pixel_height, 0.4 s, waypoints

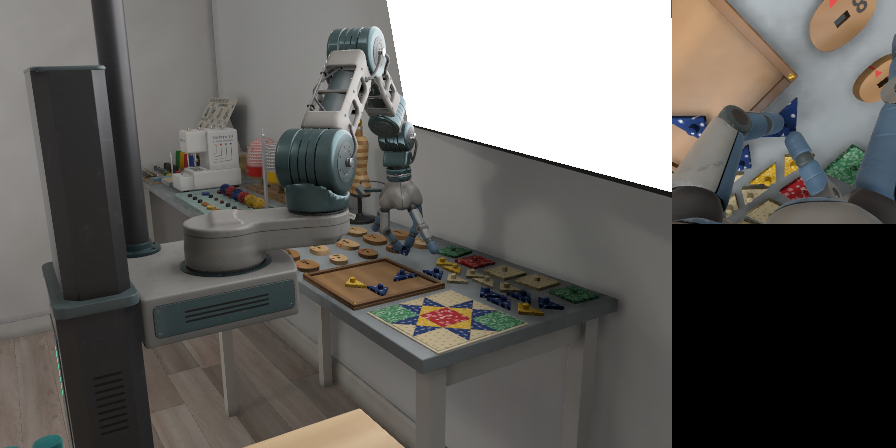R 152 407 1416, 6 100 3, 87 -7 49, 10, tips 0 -14 158, 121 0 140, 0 15 158, -122 0 140. Base. Camera 465, -1 24 97, 100 3 0

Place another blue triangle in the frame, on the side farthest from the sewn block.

R365245067500500500496t500501499i500500500m500497500r500500500 B500500500
